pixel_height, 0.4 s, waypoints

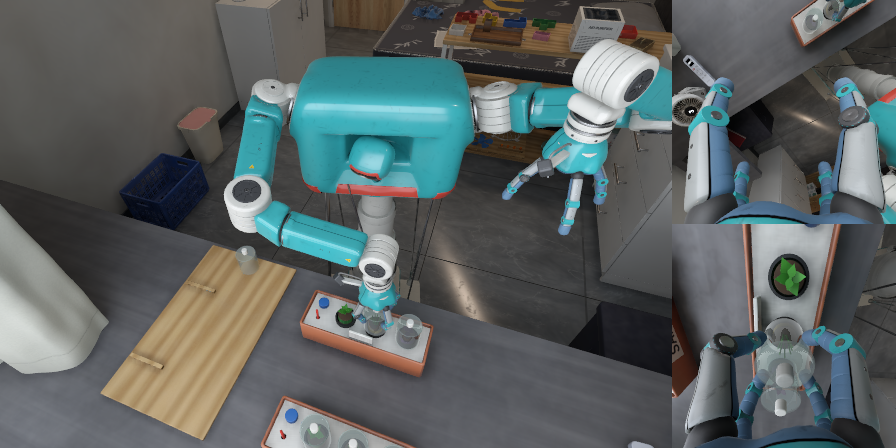R 60 821 475, 1 100 0, 89 -1 47, 55, tips 0 -33 123, 35 0 123, 0 35 123, -34 0 123. L 345 465 483, 0 100 0, -99 0 12, 126, tips 0 73 123, 73 0 123, 0 -73 123, -73 0 123. Base. Camera 967, -3 73 68, 100 4 0

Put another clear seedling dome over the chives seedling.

R375316128500500500485t500506499i493500498m501492498r506500499 L552195502 B500500500
